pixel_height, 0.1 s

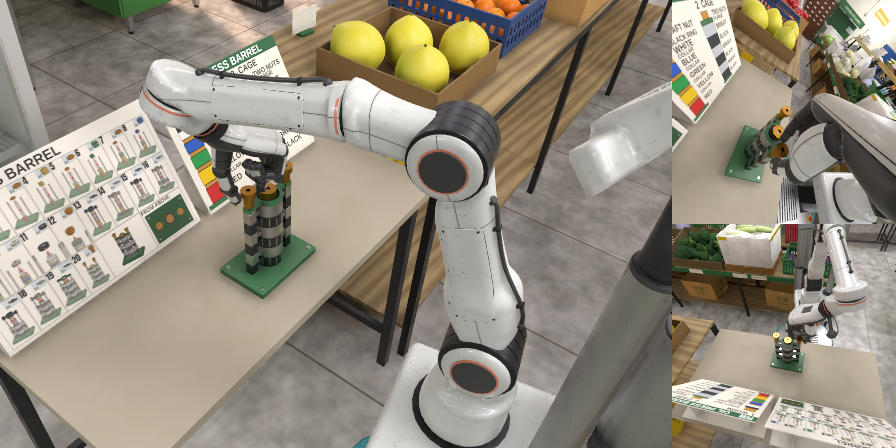R -122 722 883, 1 100 -1, 74 0 68, 20, tips 21 38 176, 22 96 178, 9 62 101, -14 57 91, -30 54 81. Base. Camera 959, 4 67 74, 100 -6 0

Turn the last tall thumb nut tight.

R247188238500462501499t500500500i499499500m500500503r500500503l501500502 B500500500
